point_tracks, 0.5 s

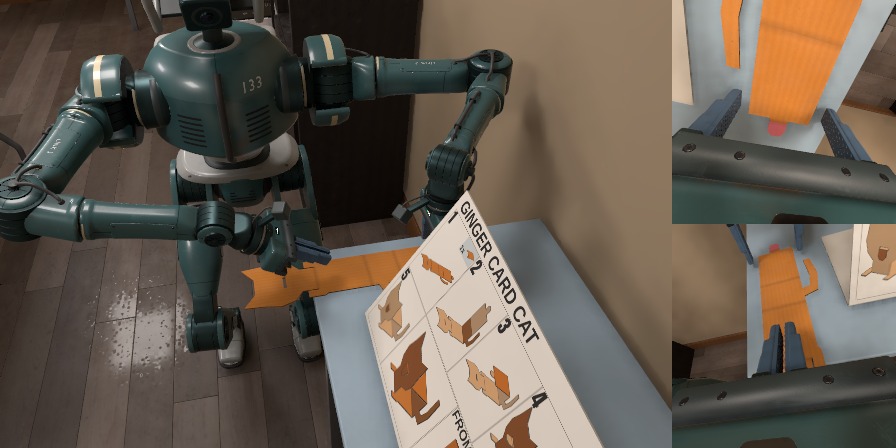R -24 58 1016, 83 28 48, 18 67 -72, 5. L 192 54 1070, 2 72 69, -20 -67 71, 96. Base. Camera 799, -2 -73 -68
0: (262.8, 237.3, 0.959)
1: (320.6, 250.0, 1.025)
2: (322.8, 259.7, 1.007)
10: (441.8, 204.2, 0.987)
11: (425.3, 230.4, 1.111)
12: (445.2, 273.1, 1.029)
base: (0.000, 0.000, 0.000)

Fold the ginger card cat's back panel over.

0: (262.7, 237.5, 0.960)
1: (320.3, 249.8, 1.027)
2: (322.8, 260.5, 1.007)
10: (454.0, 188.1, 0.965)
11: (422.1, 222.3, 1.078)
12: (471.8, 252.6, 1.017)
